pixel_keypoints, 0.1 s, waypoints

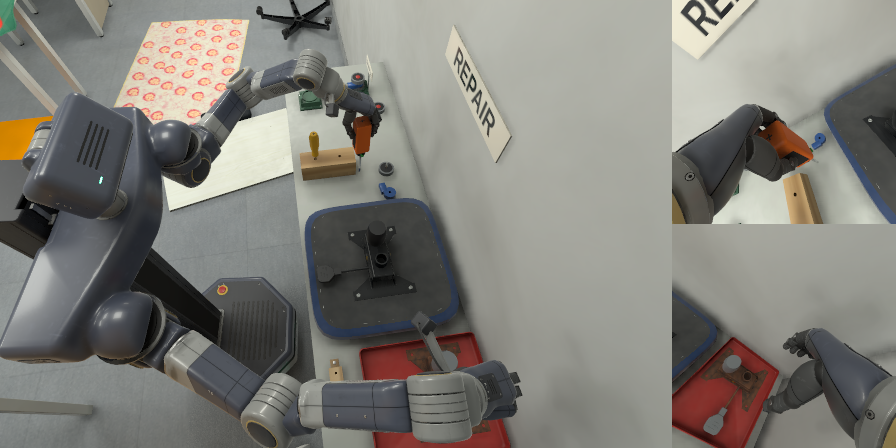R 229 275 618, 2 48 87, 97 -22 10, 88, tips 15 -5 124, 20 98 126, 4 98 125, -13 99 122, -28 99 105. L 70 -250 983, 7 53 85, -98 21 -5, 36, tips 16 -22 124, 22 -73 126, 5 -72 126, -13 -64 121, -27 -67 109. Base. Camera 1039, -2 -49 -87

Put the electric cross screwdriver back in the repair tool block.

R656724501600750500661724500t500500500m500500501r500500500l500500501 L504273550499330546513327544t505461485i498524493m500514495r500500500l500500500 B500500500
